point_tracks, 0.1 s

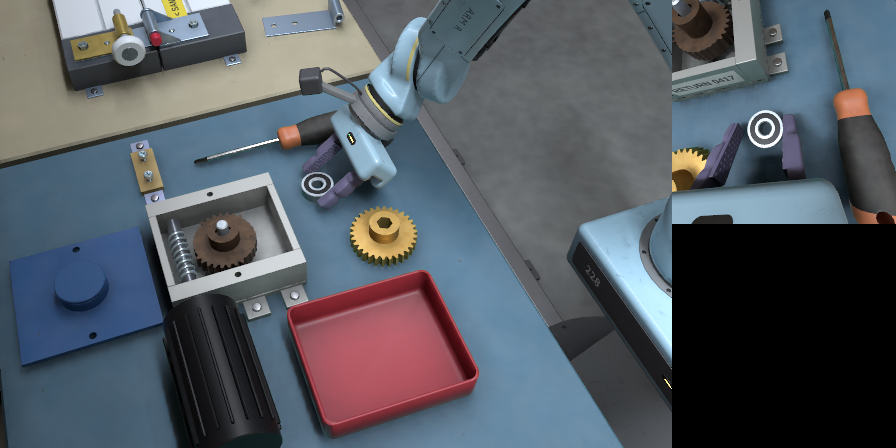R -26 -69 920, -71 61 36, -34 -74 58, 48. Camera 698, 0 -62 -78
0: (384.8, 102.4, 0.877)
1: (322.9, 186.9, 0.901)
2: (304.9, 148.6, 0.940)

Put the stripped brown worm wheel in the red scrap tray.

0: (385.6, 94.3, 0.867)
1: (322.9, 180.0, 0.891)
2: (304.7, 141.3, 0.930)
